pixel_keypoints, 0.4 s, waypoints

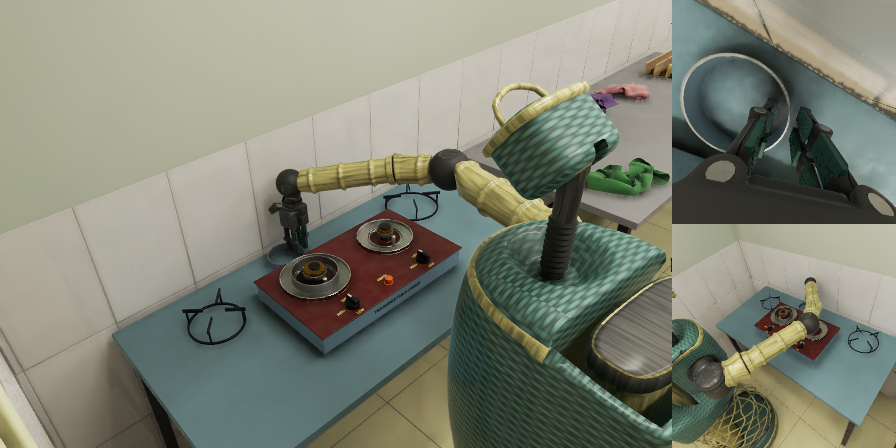R -127 66 1799, 6 83 56, 61 -47 64, 27. Base. Camera 1080, -6 -83 -56

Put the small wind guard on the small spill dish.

R457483500459531505462526495 B500500500
